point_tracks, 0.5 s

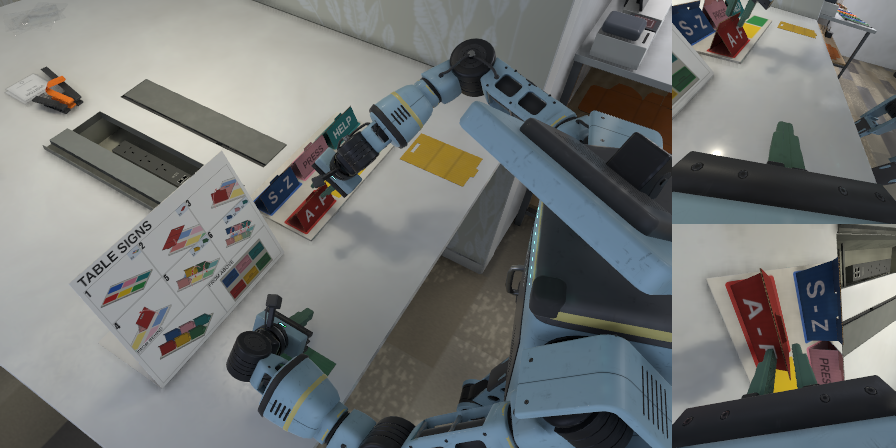R -39 -90 1471, -43 33 84, -72 -69 -10, 23. L -63 197 1261, 48 -24 85, 84 42 -35, 0. Base. Camera 1141, 0 -64 -77
0: (340.3, 167.6, 1.370)
1: (325.6, 193.2, 1.473)
2: (313.2, 181.2, 1.469)
10: (274.6, 336.3, 1.160)
11: (309.7, 316.2, 1.258)
12: (302.1, 311.8, 1.265)
base: (0.000, 0.000, 0.000)

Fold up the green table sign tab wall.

0: (340.5, 167.6, 1.370)
1: (327.2, 194.6, 1.473)
2: (311.9, 179.8, 1.468)
10: (274.6, 336.4, 1.160)
11: (309.7, 316.3, 1.258)
12: (302.1, 311.9, 1.265)
